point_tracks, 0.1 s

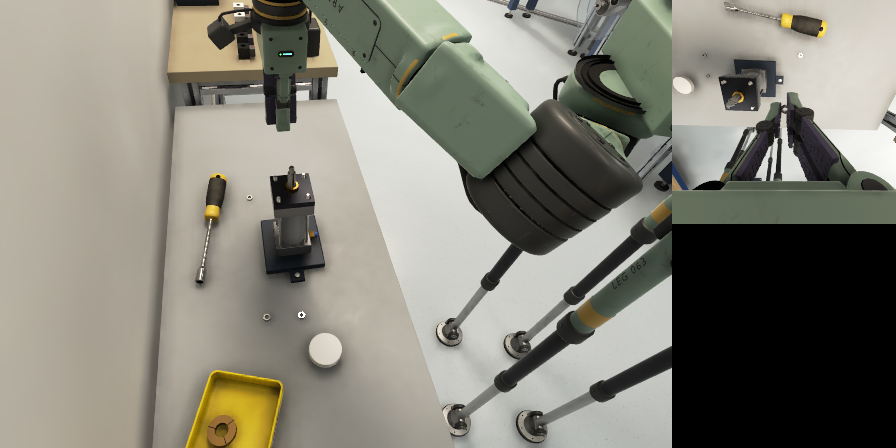R -79 -157 586, -9 62 78, -23 -78 58, 7. Base. Camera 584, 8 -62 -78
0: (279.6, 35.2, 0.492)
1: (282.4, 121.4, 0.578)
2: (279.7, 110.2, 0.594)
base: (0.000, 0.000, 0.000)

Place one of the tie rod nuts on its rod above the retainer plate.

0: (298.7, 48.3, 0.467)
1: (298.6, 136.2, 0.553)
2: (296.8, 125.0, 0.568)
